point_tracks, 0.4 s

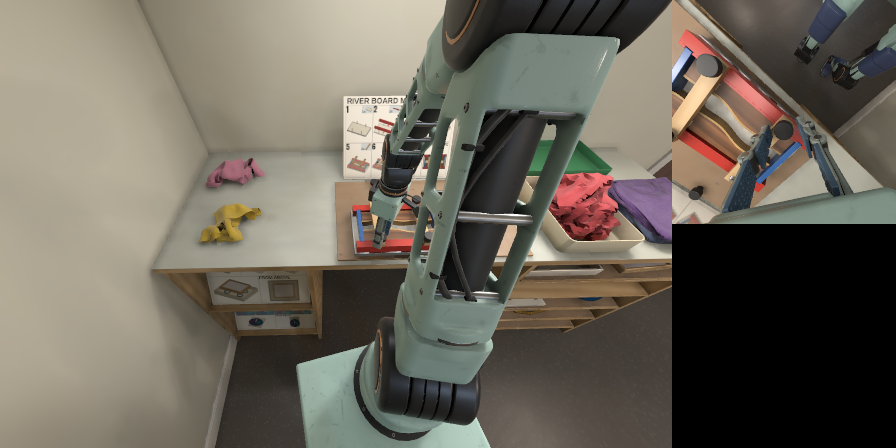R 131 33 714, 0 63 77, -50 67 -55, 44. Base. Camera 670, 0 -64 -77
0: (387.5, 205.5, 0.622)
1: (385.3, 226.8, 0.732)
2: (376.2, 242.5, 0.697)
base: (0.000, 0.000, 0.000)

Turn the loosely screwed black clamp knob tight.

0: (387.6, 205.5, 0.622)
1: (380.5, 228.9, 0.727)
2: (381.2, 240.0, 0.702)
